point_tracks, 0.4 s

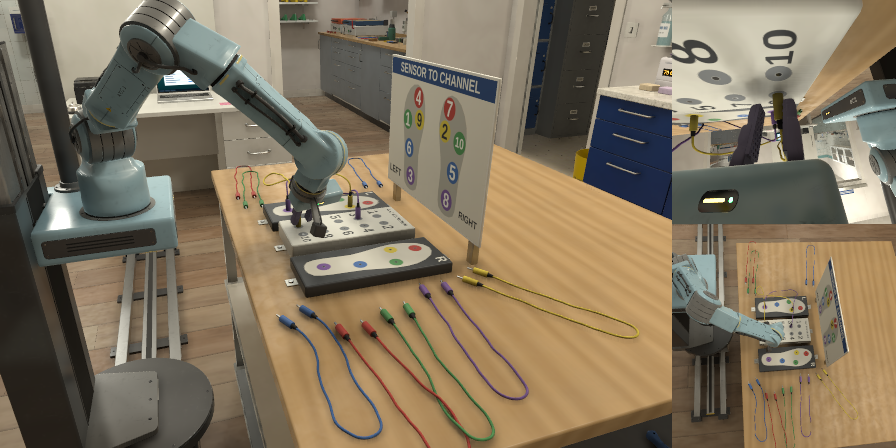R -81 -12 1058, -28 59 76, -84 23 -49, 23. Base. Camera 480, 0 -91 -41
0: (310.4, 179.9, 0.967)
1: (305.2, 215.1, 1.068)
2: (287.3, 219.7, 1.047)
base: (0.000, 0.000, 0.000)

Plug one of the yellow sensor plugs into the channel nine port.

0: (309.3, 170.6, 0.956)
1: (304.1, 207.2, 1.057)
2: (286.1, 211.6, 1.036)
